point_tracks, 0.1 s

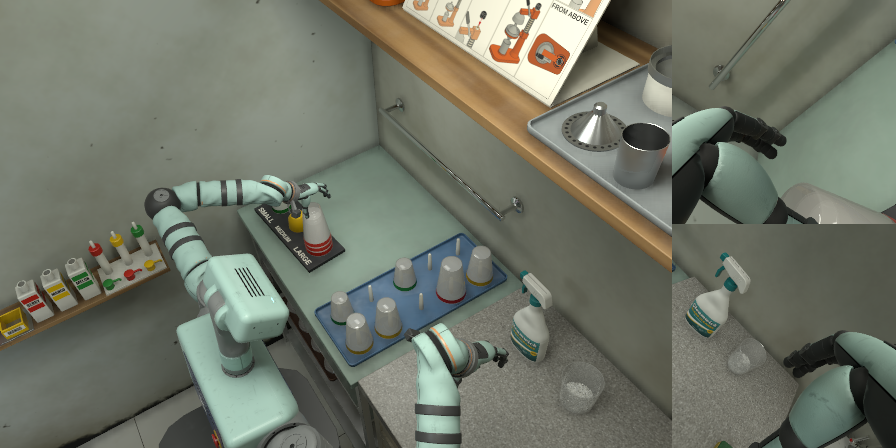R 262 277 1136, 11 68 72, 87 -42 26, 81, tips 13 -10 103, 18 89 104, 3 90 105. L -56 -55 1816, 26 55 80, -67 70 -26, 76, tips 12 4 104, 18 -85 105, 3 -83 105. Base. Camera 1478, -12 -68 -72
0: (479.0, 336.1, 1.050)
1: (453.3, 384.6, 1.123)
2: (497.0, 358.5, 1.149)
3: (0.013, -0.010, 0.103)
4: (0.018, 0.089, 0.104)
5: (0.003, 0.090, 0.105)
10: (304.0, 180.1, 1.720)
11: (305.2, 215.6, 1.803)
12: (326.9, 193.4, 1.828)
13: (0.012, 0.004, 0.104)
14: (0.018, -0.085, 0.105)
15: (0.003, -0.083, 0.105)
base: (0.000, 0.000, 0.000)

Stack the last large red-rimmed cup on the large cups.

0: (479.7, 335.9, 1.050)
1: (453.8, 384.4, 1.124)
2: (497.4, 358.4, 1.150)
10: (319.9, 182.5, 1.700)
11: (318.9, 219.1, 1.781)
12: (341.8, 196.5, 1.809)
13: (0.013, 0.007, 0.104)
15: (0.003, -0.085, 0.105)
